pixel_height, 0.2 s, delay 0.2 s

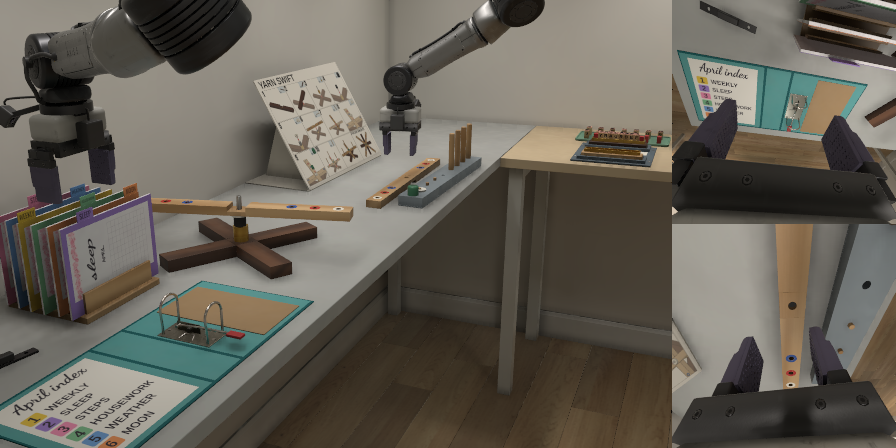R 151 426 1850, 0 100 0, 96 0 -27, 53. L -371 279 1034, 0 100 0, 44 0 90, 94. Base. Camera 518, -1 32 95, 100 2 0

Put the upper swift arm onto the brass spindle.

R411155065500519500500 L076183239500500500500 B500500500
